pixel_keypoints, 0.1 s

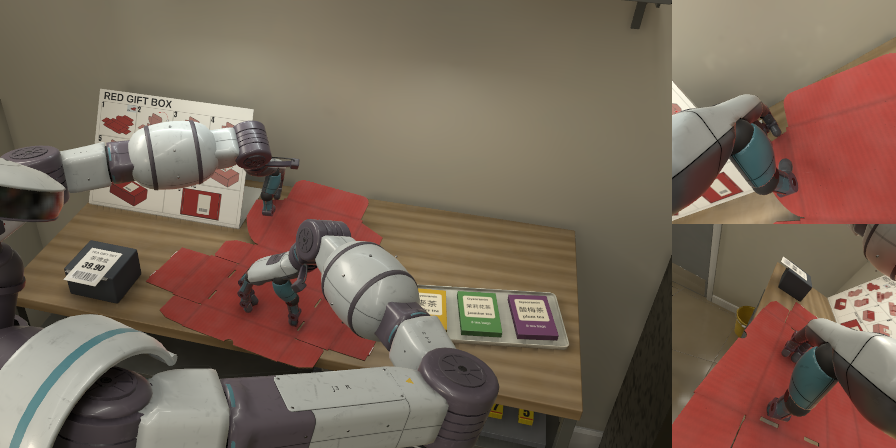R -139 185 1502, -1 79 62, -89 -28 35, 86, tips 21 5 153, 31 110 155, 6 111 155. L -157 -45 1745, -3 85 53, -13 53 -84, 29, tips 24 -26 133, 24 -95 137, 9 -54 92. Base. Camera 1057, 2 -81 -59

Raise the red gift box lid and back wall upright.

R433575508456647508417625507t500501500i498500500m499501501 L433403487432473490435464483t500500500i502512496m500499500 B500500500
